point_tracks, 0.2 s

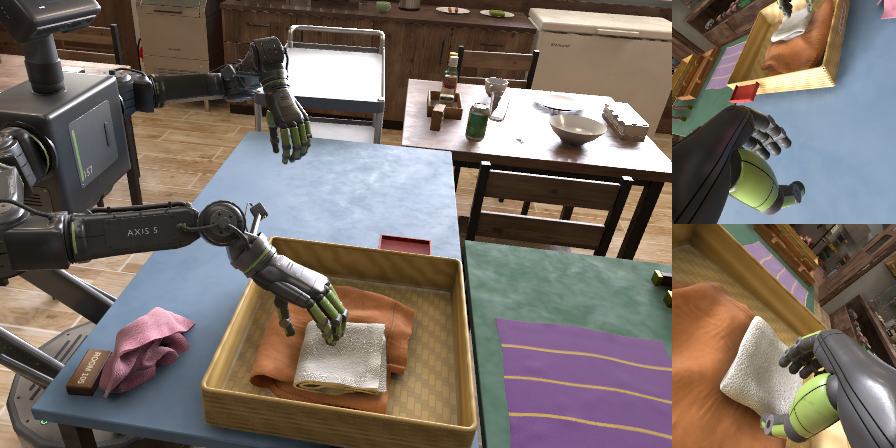R -38 166 847, 13 90 41, 97 -3 -23, 58, tips 15 11 124, 21 83 125, 3 83 125, -13 84 122, -28 86 109. L -123 -162 1216, -5 85 53, -52 -48 71, 41, tips 15 -19 124, 21 -75 125, 4 -75 125, -12 -76 122, -28 -77 109. Base. Camera 667, 5 -85 -52
0: (299.5, 261.6, 0.799)
1: (287.8, 327.7, 0.856)
2: (335.0, 328.3, 0.838)
3: (0.015, 0.011, 0.124)
4: (0.021, 0.083, 0.125)
5: (0.003, 0.083, 0.125)
6: (-0.013, 0.084, 0.122)
7: (-0.028, 0.086, 0.109)
10: (280.8, 100.6, 1.153)
11: (275.0, 146.6, 1.238)
12: (287.1, 157.0, 1.195)
13: (0.015, -0.019, 0.124)
14: (0.021, -0.075, 0.125)
15: (0.004, -0.075, 0.125)
16: (-0.012, -0.076, 0.122)
17: (-0.028, -0.077, 0.109)
base: (0.000, 0.000, 0.000)

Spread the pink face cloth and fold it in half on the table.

0: (301.1, 253.9, 0.786)
1: (285.4, 319.9, 0.846)
2: (335.5, 321.6, 0.830)
3: (0.015, 0.009, 0.124)
4: (0.021, 0.085, 0.125)
5: (0.004, 0.085, 0.125)
6: (-0.013, 0.085, 0.122)
7: (-0.027, 0.087, 0.109)
10: (272.5, 104.9, 1.121)
11: (268.2, 151.8, 1.207)
12: (278.8, 162.8, 1.162)
16: (-0.012, -0.075, 0.122)
